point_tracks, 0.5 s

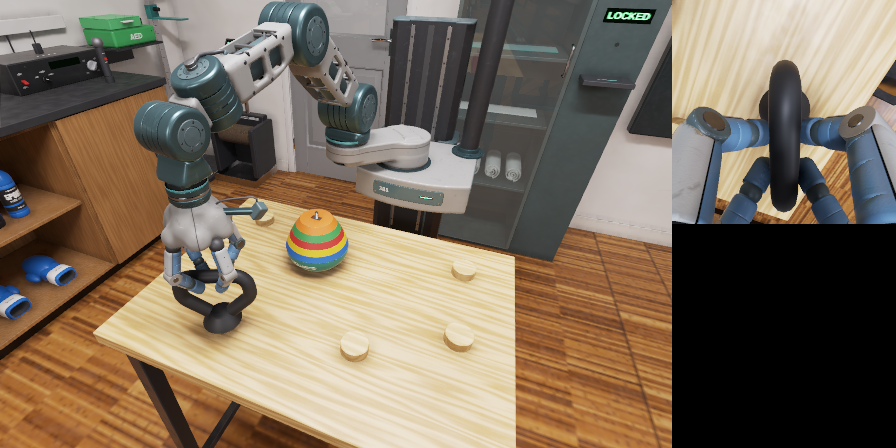R -214 92 620, 0 82 58, -67 43 -61, 30, tips 0 -24 156, 26 0 156, 0 25 156, -24 0 156. Base. Camera 558, 0 -82 -58
0: (195.9, 218.9, 0.551)
1: (223.6, 268.7, 0.635)
2: (198.0, 283.7, 0.605)
3: (0.000, -0.024, 0.156)
4: (0.026, 0.000, 0.156)
5: (0.000, 0.025, 0.156)
6: (-0.024, 0.000, 0.156)
base: (0.000, 0.000, 0.000)

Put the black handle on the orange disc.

0: (215.5, 182.0, 0.552)
1: (234.4, 237.3, 0.635)
2: (222.2, 249.1, 0.608)
3: (0.000, -0.001, 0.144)
4: (-0.009, 0.000, 0.135)
5: (0.000, -0.009, 0.134)
6: (0.010, 0.000, 0.134)
